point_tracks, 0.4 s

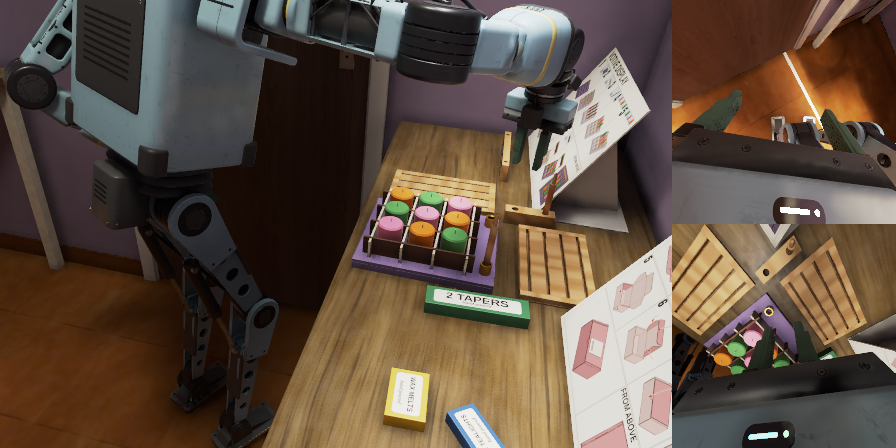R 353 -118 1051, -3 83 55, 78 37 -51, 28. L -363 -93 1587, 45 57 69, 57 41 -71, 110. Base. Camera 1447, 3 -83 -55
0: (541.6, 96.7, 0.985)
1: (514.2, 154.9, 1.063)
2: (538.9, 162.9, 1.039)
10: (177.0, 161.8, 1.505)
11: (214.4, 198.4, 1.541)
12: (195.5, 181.3, 1.634)
base: (0.000, 0.000, 0.000)

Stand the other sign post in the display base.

0: (542.7, 95.9, 0.991)
1: (515.8, 153.6, 1.070)
2: (539.7, 162.1, 1.044)
